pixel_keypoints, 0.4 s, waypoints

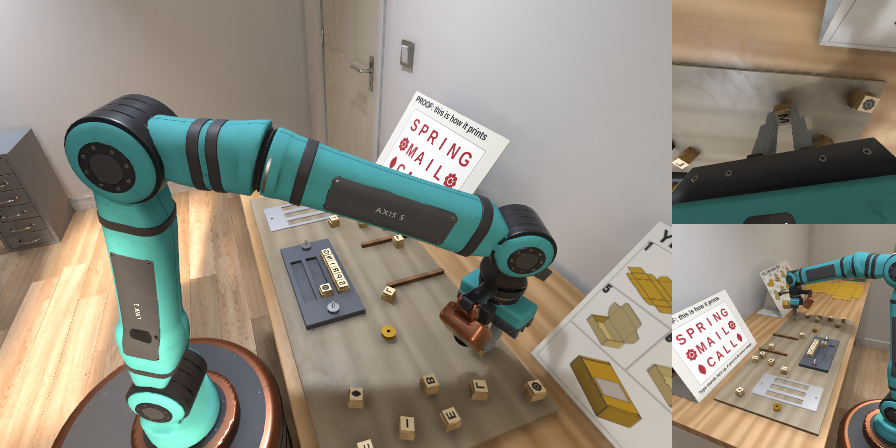R 264 205 655, 2 81 59, 59 46 -66, 19. Camera 1419, -2 -81 -58

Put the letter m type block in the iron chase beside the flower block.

R657561465632629465649647471
